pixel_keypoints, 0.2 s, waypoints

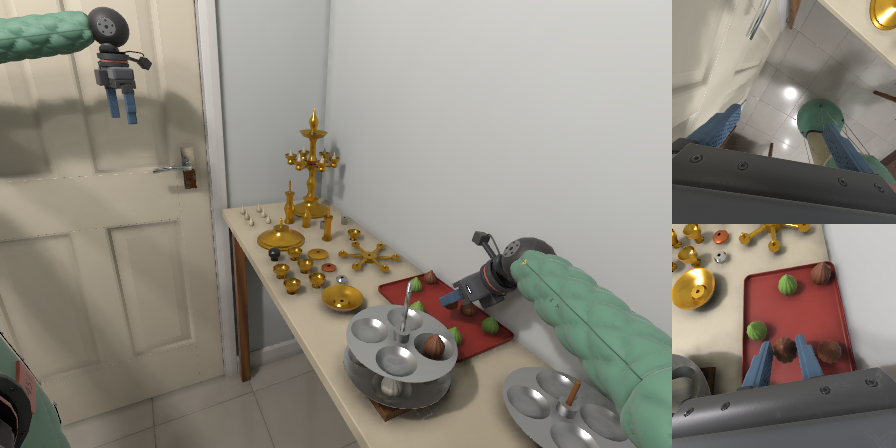R 256 164 803, -41 47 78, 82 -18 54, 31. L -567 -287 965, -6 91 40, 73 32 -60, 110. Base. Camera 521, 6 -91 -40

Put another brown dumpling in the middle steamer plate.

R652568462602606459614596461 L280265500298343500279333500
